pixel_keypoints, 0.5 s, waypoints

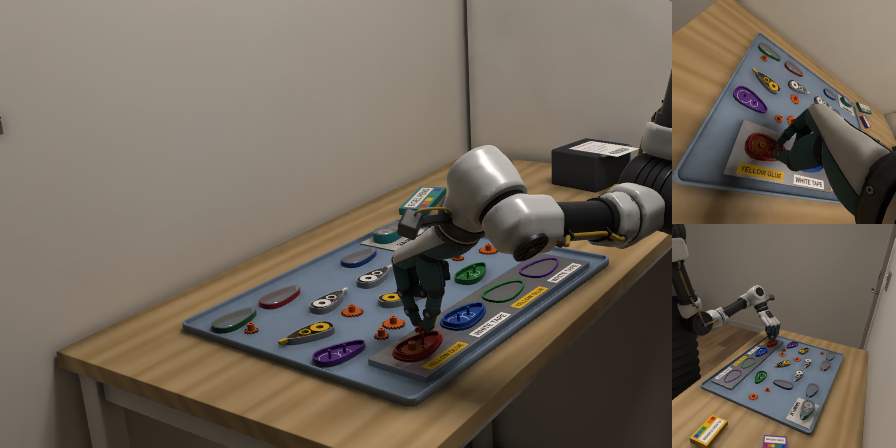R 111 122 1177, 8 95 31, -60 -20 77, 0, tips 15 37 124, 16 57 126, 7 44 67, -10 41 59, -21 40 54. Base. Camera 546, -8 -95 -31

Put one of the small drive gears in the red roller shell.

R579511500589645500578638500t502505498i500495498m500500500r500500500l500501499 B500500500
